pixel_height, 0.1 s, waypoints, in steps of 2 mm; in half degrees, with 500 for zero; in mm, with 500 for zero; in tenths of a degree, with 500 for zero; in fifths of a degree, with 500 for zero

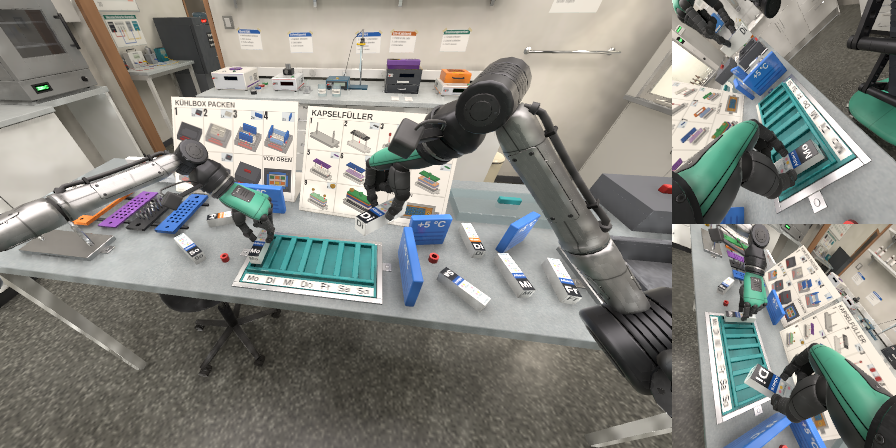R 80 257 338, 0 100 -1, -60 0 80, 11, tips 16 29 124, 16 64 125, 6 45 62, -10 43 56, -22 42 51. L -182 403 414, 1 100 4, -99 1 13, 11, tips 16 -29 124, 16 -65 125, 6 -45 62, -10 -43 56, -22 -42 51. Base. Head 3 36. Camera 1342, 0 66 75, 100 0 0

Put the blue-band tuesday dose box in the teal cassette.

R381207543500500500489t501513496i502486496m500500500r500500500l500500500 L260239465502500499489t500487497i502513496m500501501r500500500l500500500 B500500500 E499500
